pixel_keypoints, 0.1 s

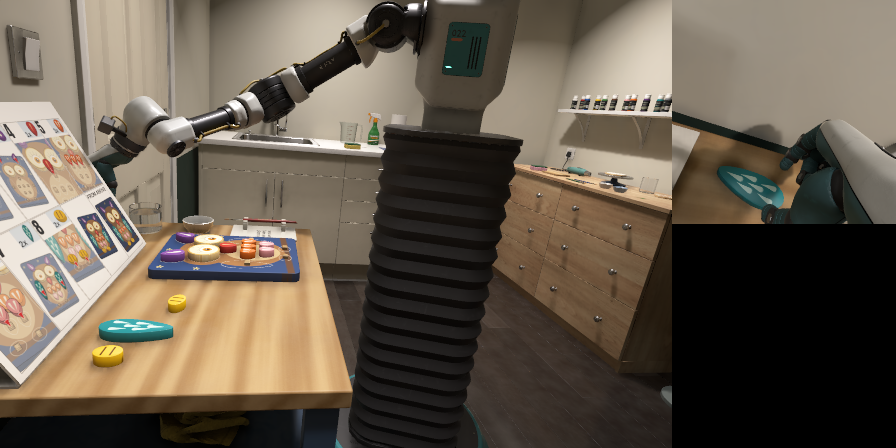R -524 -41 861, -10 98 15, -99 -12 9, 25, tips 15 19 124, 15 74 126, 6 43 75, -10 40 66, -21 39 59. Base. Camera 305, 9 -95 -28

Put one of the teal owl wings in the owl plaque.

R261390501268475501252471500t500500500i500500500m500500500r500500500l500500500 B500500500
